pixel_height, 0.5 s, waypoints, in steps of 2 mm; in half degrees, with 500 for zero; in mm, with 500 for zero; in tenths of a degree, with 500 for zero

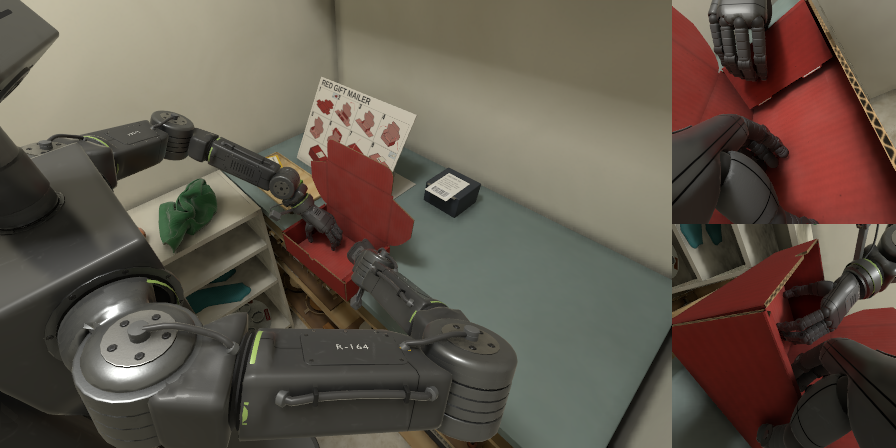R 47 661 528, 41 83 39, -63 -5 77, 31, tips 13 18 104, 18 61 105, 4 61 105, -11 61 102, -23 64 92. L -76 693 637, 1 100 0, -91 1 42, 59, tips 14 -3 104, 18 -75 105, 3 -73 105, -11 -77 102, -23 -77 91. Base. Camera 1488, -4 70 72, 100 6 0

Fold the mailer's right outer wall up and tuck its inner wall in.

R372266406505504484488t501513497i500494499m500494499r500495500l500493500 L321242398500501501501t499499500i500499500m500498500l500499500 B500500500
